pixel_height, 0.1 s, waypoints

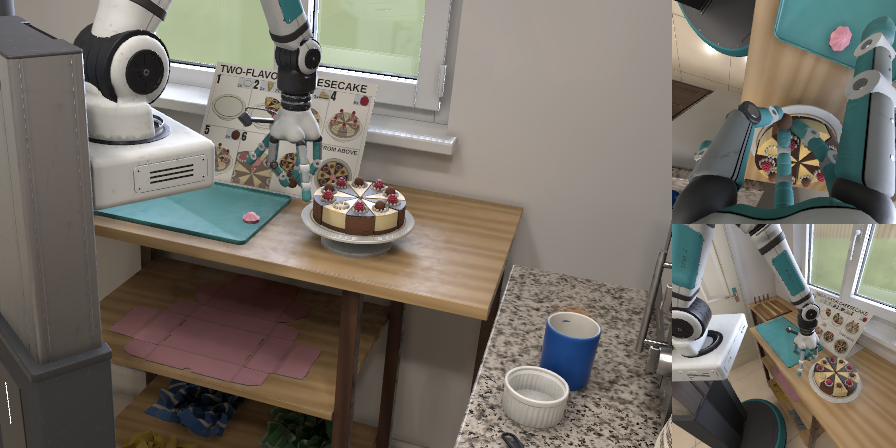R -53 578 1513, -1 100 1, 81 0 58, 17, tips 0 -16 147, 107 -34 134, 10 14 147, -10 14 147, -102 -33 138. Base. Camera 727, 2 41 91, 100 -6 0

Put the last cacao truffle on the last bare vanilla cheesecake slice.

R308177154499487499486t500504498i500500500m498497499r502497499l500500500 B501500500
